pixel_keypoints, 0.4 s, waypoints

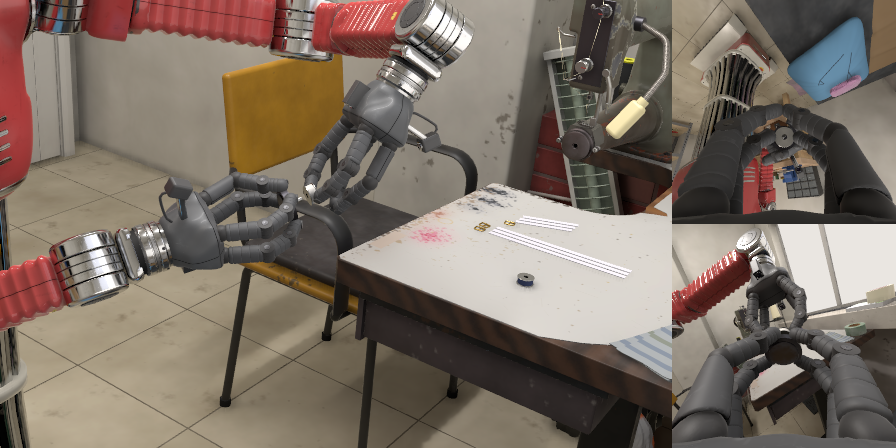R -62 -23 1090, 90 -31 30, 43 64 -64, 8, tips 21 -10 143, 18 14 144, -18 20 146, -18 -21 146. L -9 -34 1109, -54 84 5, 35 27 -90, 0, tips 18 4 146, 18 -9 146, -18 -17 147, -18 19 146. Camera 608, 7 -91 -41

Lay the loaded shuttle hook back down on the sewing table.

R353516500444461498451477502t498518490i500467479m500462480r500540478 L538336499489465497482458501t500498499i500503499m500505499r500495499
